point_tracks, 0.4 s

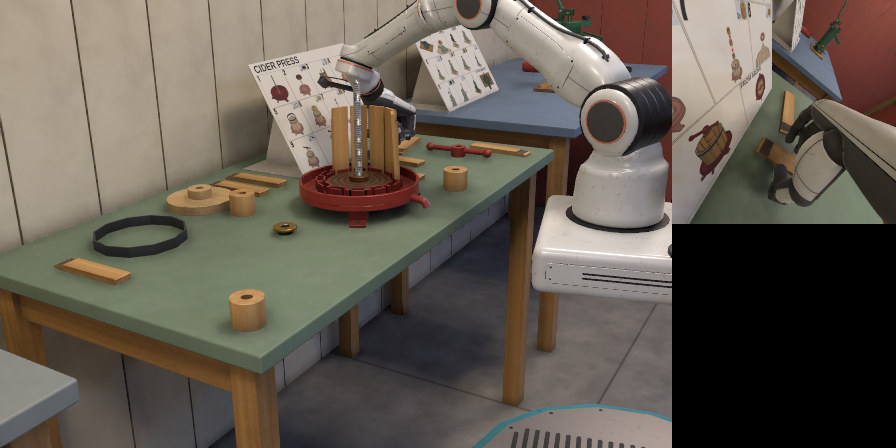R 125 -178 2013, 6 93 36, 60 -32 74, 27, tips 23 32 155, 23 100 156, 9 62 105, -14 58 93, -30 56 85. Base. Camera 1302, -3 -94 -34
0: (382.0, 107.7, 1.971)
1: (378.6, 156.0, 1.996)
2: (388.8, 151.4, 2.031)
3: (0.023, 0.032, 0.155)
4: (0.023, 0.100, 0.156)
5: (0.009, 0.062, 0.105)
6: (-0.014, 0.058, 0.093)
7: (-0.030, 0.056, 0.085)
base: (0.000, 0.000, 0.000)

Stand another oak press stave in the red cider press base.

0: (381.5, 108.1, 1.970)
1: (378.0, 156.5, 1.996)
2: (388.2, 151.7, 2.031)
3: (0.023, 0.032, 0.154)
7: (-0.030, 0.056, 0.084)
